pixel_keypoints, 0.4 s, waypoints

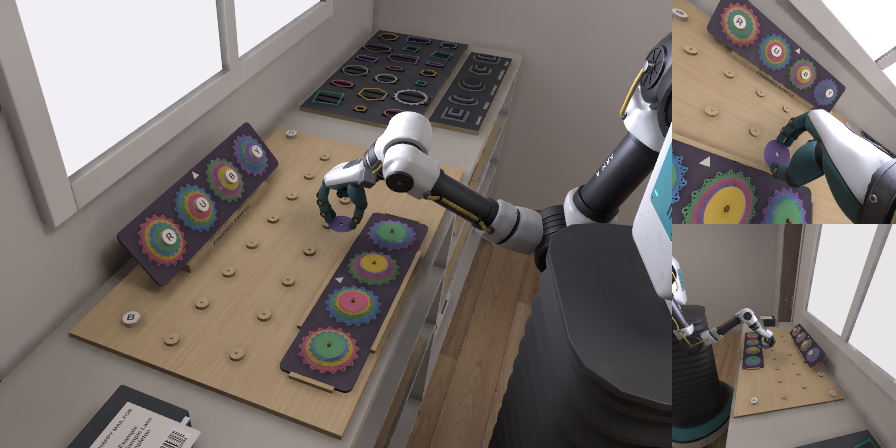R 10 -11 1122, -4 79 61, -86 -34 38, 32, tips 15 23 124, 24 69 125, 6 72 126, -10 42 57, -22 41 52. Base. Camera 756, 2 -79 -61

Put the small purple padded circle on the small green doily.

R554403523556489521542475522t500507498i500498499m500495499r500501499l500501499 B500500500
